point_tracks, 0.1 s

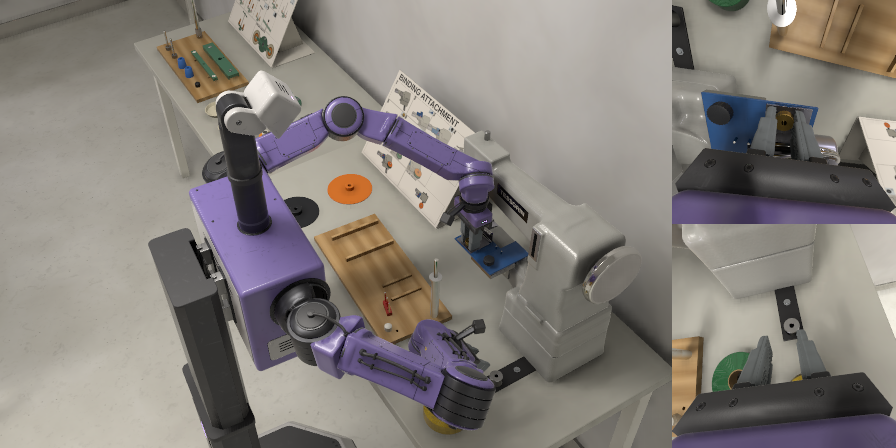R 327 314 1809, 62 31 72, 46 60 -65, 34. L 336 41 1949, 6 71 70, -45 -61 65, 23. Base. Camera 1627, -6 -71 -70
0: (449.9, 348.7, 1.722)
1: (469.7, 350.4, 1.826)
2: (483.2, 367.3, 1.791)
10: (472.5, 204.7, 1.865)
11: (464.7, 234.3, 1.963)
12: (474.4, 244.9, 1.935)
base: (0.000, 0.000, 0.000)

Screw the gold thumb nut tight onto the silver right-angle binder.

0: (449.7, 348.6, 1.722)
1: (469.5, 350.4, 1.826)
2: (483.0, 367.2, 1.791)
10: (472.1, 204.6, 1.865)
11: (458.1, 236.2, 1.960)
12: (480.1, 242.9, 1.939)
base: (0.000, 0.000, 0.001)
